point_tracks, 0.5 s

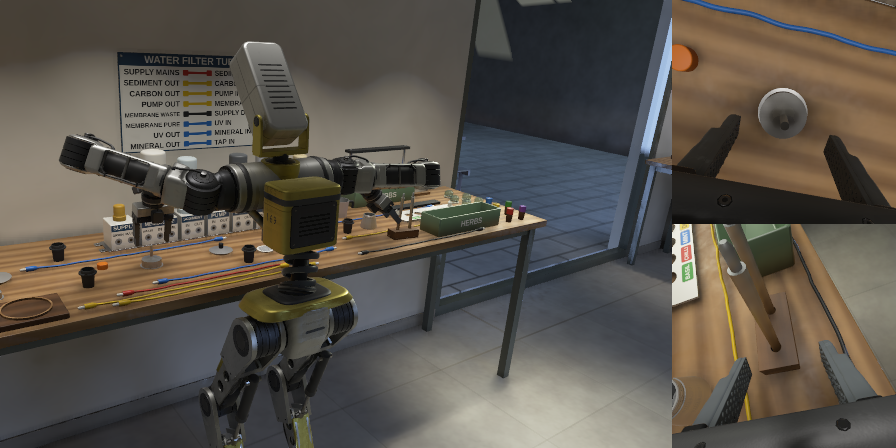R 207 -25 2171, 56 61 56, 48 31 -82, 66. L -558 47 1787, -17 88 44, 80 -13 58, 81. Base. Camera 727, 7 -95 -31
0: (374.0, 195.4, 2.105)
1: (384.8, 212.8, 2.207)
2: (397.8, 219.7, 2.136)
10: (152.4, 202.9, 1.734)
11: (167.0, 236.0, 1.816)
12: (134.1, 240.8, 1.757)
base: (0.000, 0.000, 0.000)

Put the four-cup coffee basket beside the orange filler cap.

10: (152.3, 213.5, 1.750)
11: (165.9, 246.1, 1.830)
12: (135.2, 250.8, 1.775)
